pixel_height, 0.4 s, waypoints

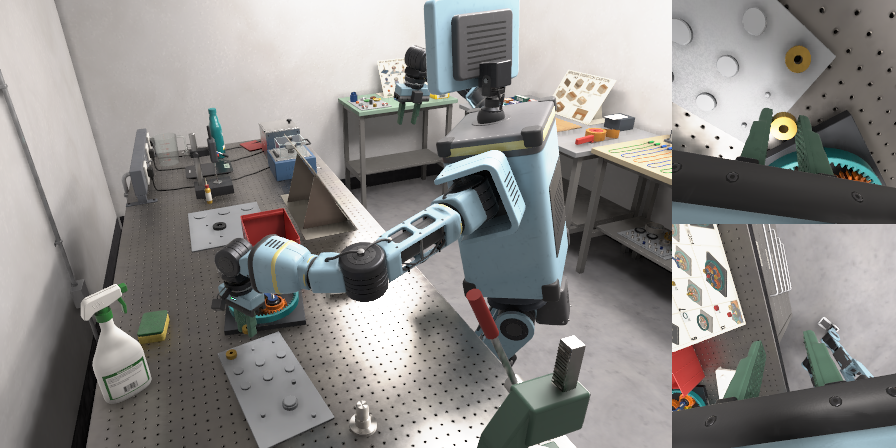R 218 467 1651, -16 98 10, 94 12 32, 41. L -262 777 961, -1 100 0, -79 -1 61, 26. Base. Camera 833, -2 46 89, 100 5 0

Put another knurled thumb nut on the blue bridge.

R406120365500500500500 L249300087500442499490 B500500500
